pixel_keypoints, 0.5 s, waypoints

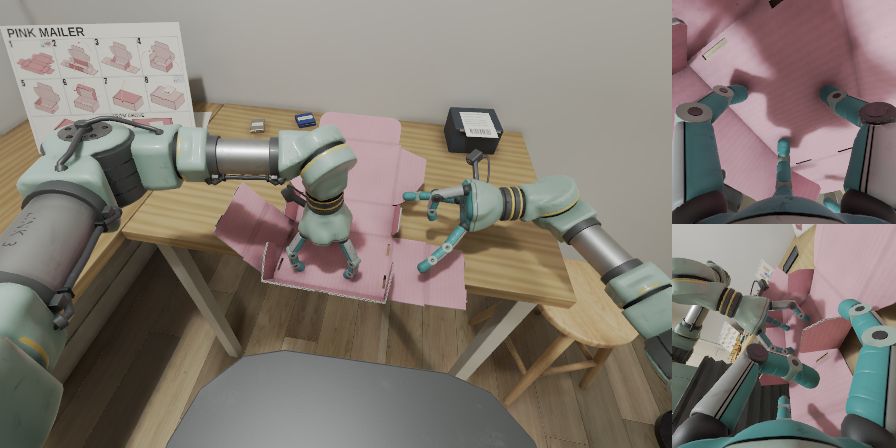R 140 -31 607, -99 3 16, 14 64 76, 124, tips 0 28 102, 63 36 147, -95 55 129. L -17 65 640, 0 66 75, 18 -73 65, 88, tips 0 52 147, 45 -26 147, -44 -26 147. Base. Head 8 48. Camera 1339, 0 -67 -75

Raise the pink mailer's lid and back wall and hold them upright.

R629493471560451458558529478t500500500i500500500m497502497 L489488506495518508483588503t500502500i499500500m495499500 B500500500
